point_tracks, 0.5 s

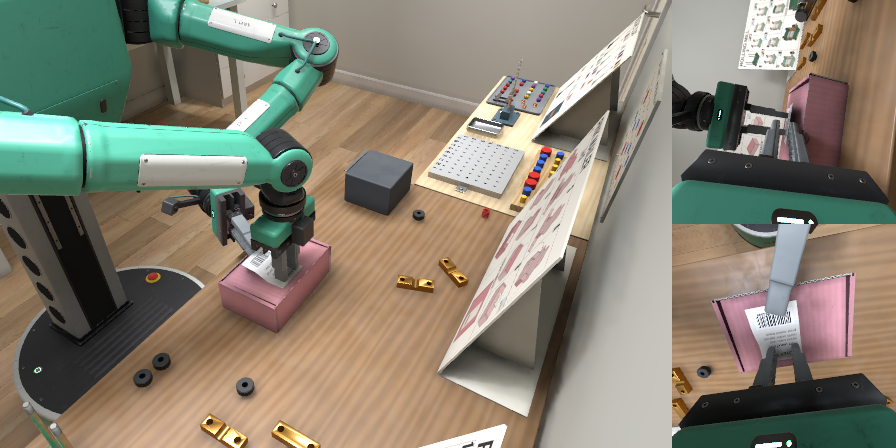R -82 73 795, -2 78 63, 49 -54 68, 22. L -142 39 822, 58 61 -54, -13 73 67, 13. Base. Camera 632, 2 -78 -63
0: (282.4, 209.4, 0.720)
1: (278.4, 274.3, 0.781)
2: (292.7, 259.0, 0.810)
10: (221.3, 204.7, 0.887)
11: (252.3, 252.4, 0.833)
12: (252.6, 238.9, 0.810)
base: (0.000, 0.000, 0.000)

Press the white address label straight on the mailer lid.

0: (282.8, 211.4, 0.722)
1: (278.6, 275.7, 0.783)
2: (292.8, 260.4, 0.812)
10: (221.6, 203.7, 0.889)
11: (252.5, 251.2, 0.835)
12: (252.8, 237.8, 0.812)
